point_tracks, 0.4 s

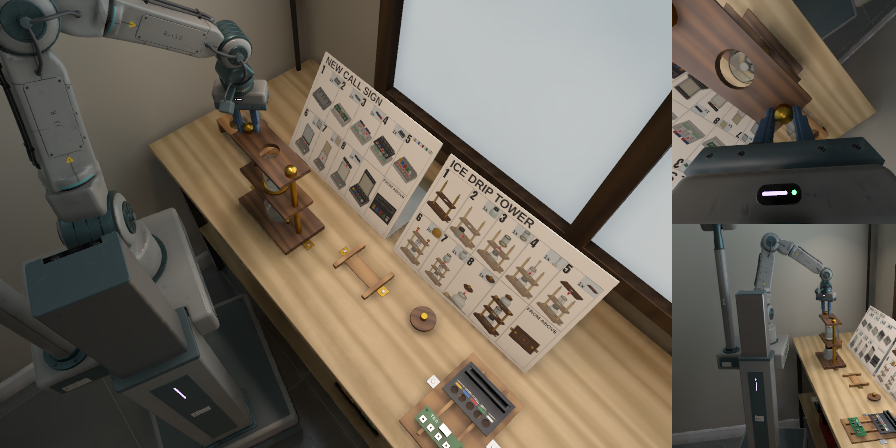R -202 -225 1117, 1 53 85, -100 -3 3, 25. Base. Camera 1095, -1 -54 -84
0: (238.0, 85.1, 1.016)
1: (257.0, 125.4, 1.117)
2: (237.6, 125.0, 1.118)
base: (0.000, 0.000, 0.000)

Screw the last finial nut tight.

0: (237.7, 85.0, 1.015)
1: (251.5, 130.5, 1.107)
2: (242.3, 120.6, 1.124)
